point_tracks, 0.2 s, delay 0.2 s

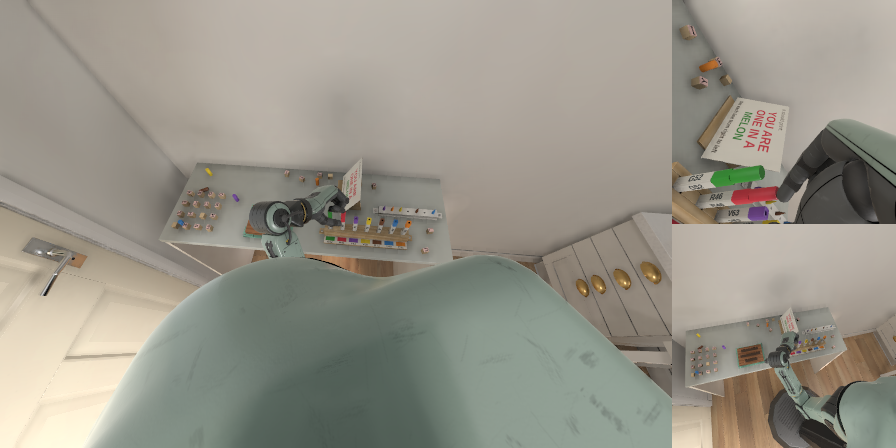R 10 -26 697, 58 43 69, 27 -90 34, 12, tips 19 35 148, 20 79 150, 8 52 89, -13 49 79. Base. Head -33 62. Camera 775, 0 -47 -88
0: (313.2, 194.8, 0.614)
1: (336.7, 219.4, 0.692)
2: (339.4, 210.3, 0.702)
3: (0.019, 0.035, 0.148)
4: (0.020, 0.079, 0.150)
5: (0.008, 0.052, 0.089)
6: (-0.013, 0.049, 0.079)
base: (0.000, 0.000, 0.000)
head: (-0.576, 1.084)

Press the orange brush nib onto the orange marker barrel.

0: (330.9, 183.5, 0.608)
1: (353.2, 207.1, 0.689)
2: (354.1, 201.4, 0.697)
3: (0.020, 0.042, 0.147)
4: (0.022, 0.071, 0.148)
5: (0.008, 0.052, 0.087)
6: (-0.013, 0.049, 0.078)
